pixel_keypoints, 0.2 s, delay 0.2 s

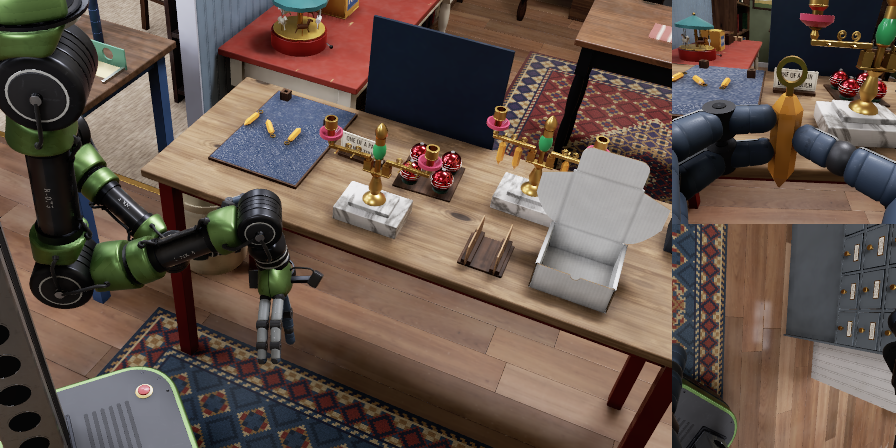R -97 210 1285, 6 100 4, -17 6 -98, 126, tips 0 -75 146, 12 74 147, -12 74 147. L -171 -46 1668, 46 -57 68, 89 34 -32, 10, tips 0 14 129, 12 -13 131, -12 -13 131. Base. Camera 1221, 5 -75 -66

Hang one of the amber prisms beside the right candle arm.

R442577502455667501435694502t500500500i500500500m500500500 L396515501429471502422467500t500497498i500504498m500502499 B579473500
